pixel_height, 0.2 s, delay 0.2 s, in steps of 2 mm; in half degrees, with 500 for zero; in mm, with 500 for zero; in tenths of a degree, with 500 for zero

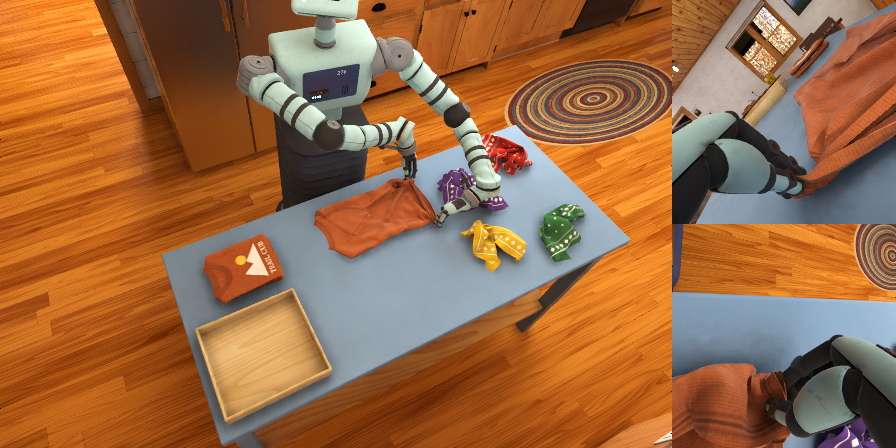R 295 1218 1041, 3 78 -62, 55 50 67, 0, tips 14 37 102, 18 48 105, 3 47 104. L 384 1236 860, -36 91 -21, 78 42 47, 0, tips 11 -36 105, 19 -42 105, 2 -38 105. Base. Camera 2098, 2 82 57, 100 -3 0

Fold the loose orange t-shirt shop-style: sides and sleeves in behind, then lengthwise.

R410181439485482501500t501511495i499490497m500497499 L438222431500500500501t503475490i496516493m502505497 B500500500
